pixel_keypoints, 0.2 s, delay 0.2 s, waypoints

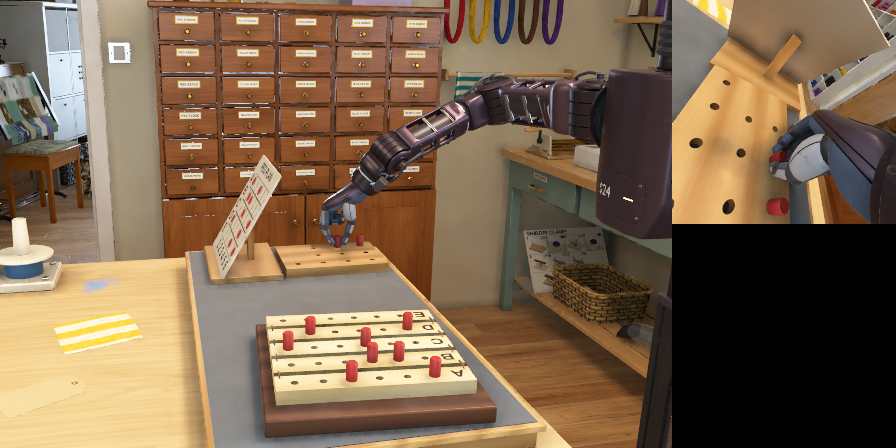R 3 30 1420, -2 96 27, -98 -7 18, 9, tips 13 28 105, 20 49 106, 5 48 106, -8 33 56, -18 33 50. Base. Camera 480, 2 -96 -27

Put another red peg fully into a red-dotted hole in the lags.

R502430499506518500496517499t501511497i499497498m500496498r500500497l500500498 B500500500
